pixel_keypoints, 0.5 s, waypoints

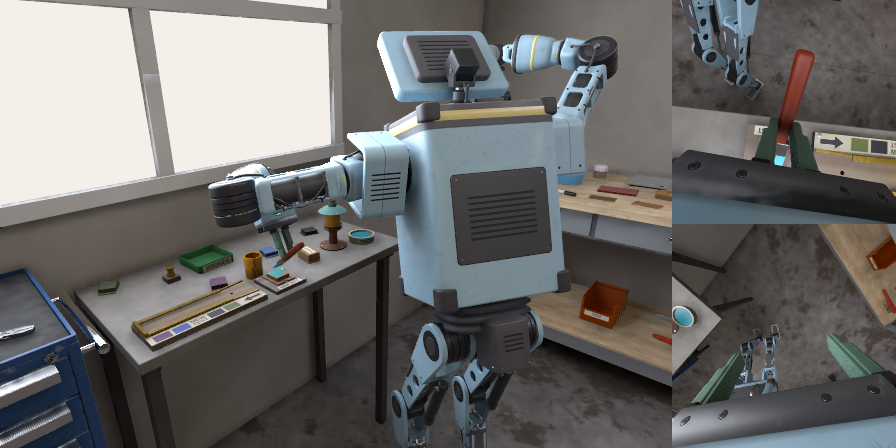R 531 -362 1469, 2 94 34, 97 -11 24, 110. L -136 79 1179, 33 94 -5, -77 24 -59, 17. Base. Camera 584, -3 -94 -34

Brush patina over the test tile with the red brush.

R654289500 L444472537445534543454533531
